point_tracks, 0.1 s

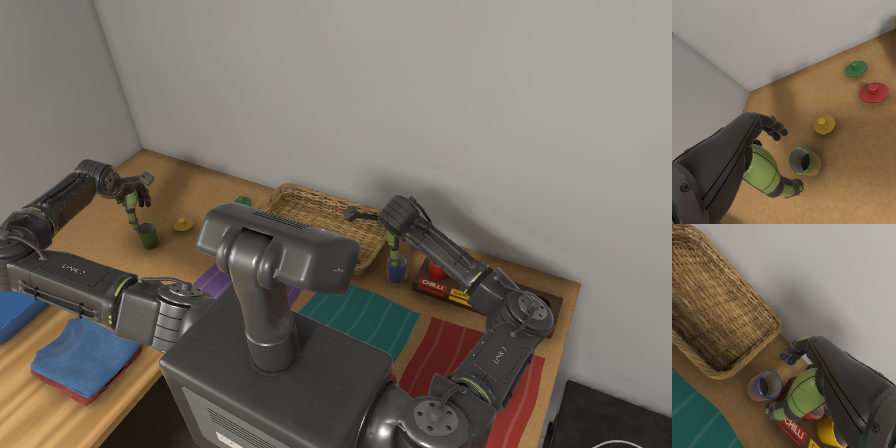R 144 58 1248, 6 74 67, 24 -66 71, 70, tips 15 5 125, 24 89 125, 6 89 125, -10 40 66, -21 39 60. L -498 -27 1363, 4 75 66, 2 66 -75, 72, tips 15 -3 124, 24 -90 126, 6 -90 125, -10 -40 66, -21 -39 60. Base. Camera 971, -5 -75 -66
0: (397.8, 208.7, 1.168)
1: (393.8, 261.5, 1.217)
2: (399.9, 234.8, 1.280)
3: (0.015, 0.005, 0.125)
4: (0.024, 0.089, 0.125)
5: (0.006, 0.089, 0.125)
6: (-0.010, 0.040, 0.066)
7: (-0.021, 0.039, 0.060)
10: (124.8, 174.3, 1.284)
11: (134.5, 224.4, 1.329)
12: (143.5, 201.1, 1.397)
13: (0.015, -0.003, 0.124)
14: (0.024, -0.090, 0.126)
15: (0.006, -0.090, 0.125)
16: (-0.010, -0.040, 0.066)
17: (-0.021, -0.039, 0.060)
base: (0.000, 0.000, 0.000)

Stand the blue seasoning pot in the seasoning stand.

0: (397.4, 210.5, 1.171)
1: (393.5, 263.2, 1.219)
2: (399.6, 236.4, 1.283)
3: (0.015, 0.005, 0.124)
4: (0.024, 0.088, 0.125)
5: (0.006, 0.090, 0.125)
6: (-0.010, 0.040, 0.065)
10: (124.9, 174.3, 1.283)
11: (134.5, 224.4, 1.329)
12: (143.6, 201.0, 1.397)
13: (0.015, -0.004, 0.124)
14: (0.023, -0.090, 0.126)
16: (-0.010, -0.040, 0.067)
17: (-0.020, -0.039, 0.060)
